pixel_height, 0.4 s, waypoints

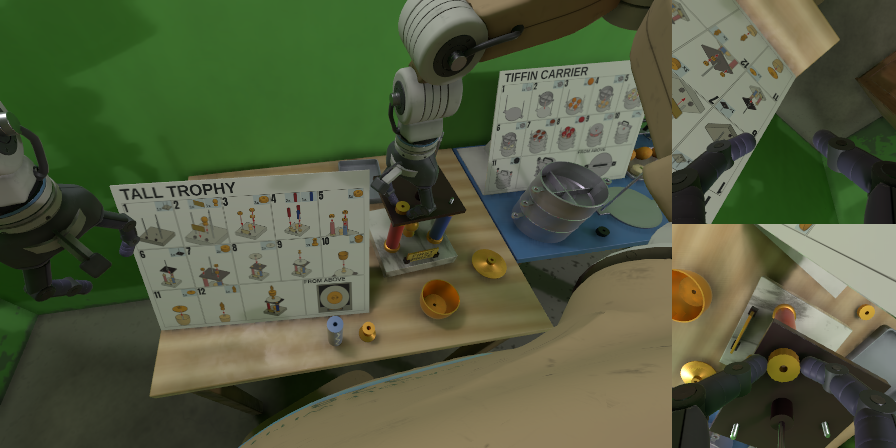R 126 443 365, 7 100 6, -66 0 75, 25, tips 0 -21 145, 0 20 146. L -302 353 188, -18 98 12, -52 1 -85, 45, tips 0 31 146, 0 -30 146. Base. Camera 623, 0 81 59, 100 0 0

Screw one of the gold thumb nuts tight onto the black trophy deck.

R402205181493398494499t500500500i500500500 L103265270500500500501i500500500 B500500500
